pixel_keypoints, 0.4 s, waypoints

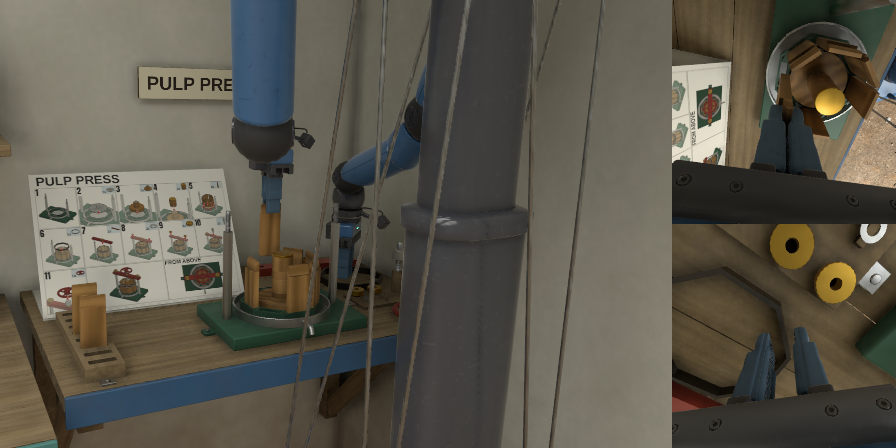R 20 111 1648, -5 97 22, -26 20 -95, 22. L -132 -36 1441, -5 97 23, 50 22 -83, 7. Base. Camera 1270, 5 -97 -23

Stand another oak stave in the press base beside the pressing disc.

R510495500 L435432510436518512432515508 B500500500
